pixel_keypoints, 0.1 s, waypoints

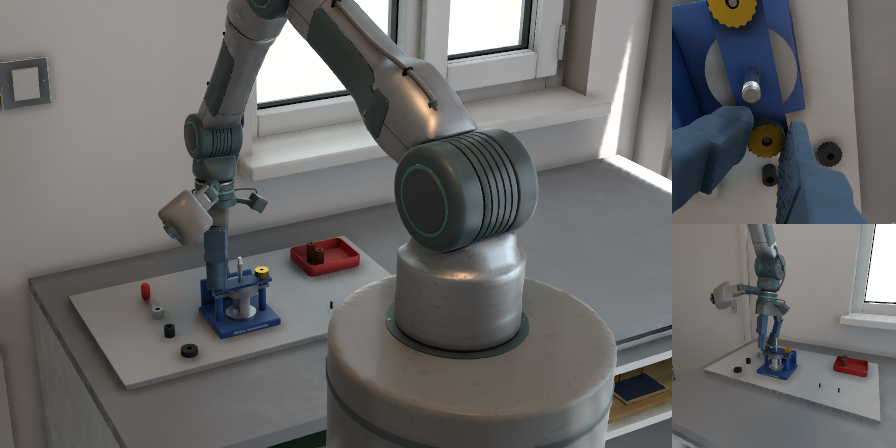R -197 95 1832, -1 96 30, 1 30 -96, 22. Base. Camera 977, 1 -90 -43

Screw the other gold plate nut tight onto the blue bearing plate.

R380481500382580498377590503 B500500500
